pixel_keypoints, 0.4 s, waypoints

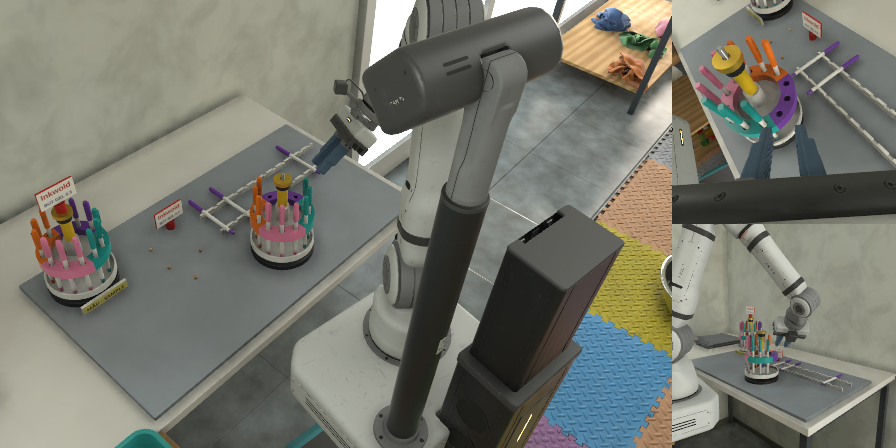R -31 -124 1338, -68 70 22, -32 -56 76, 22. Base. Camera 1033, 6 -71 -70

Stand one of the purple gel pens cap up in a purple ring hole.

R480331530456408546456396548 B500500500
